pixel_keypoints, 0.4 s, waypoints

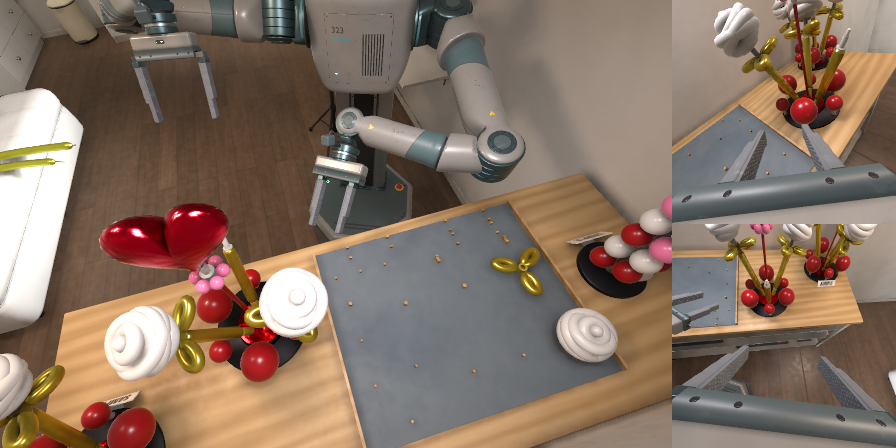R -360 -263 755, 7 87 48, -100 6 4, 128. L -25 2 803, -26 96 6, -89 -26 39, 66. Base. Camera 882, -6 -52 -85

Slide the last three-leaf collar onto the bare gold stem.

R335252500382333500320339500 L558454500536519506568526522 B500500500
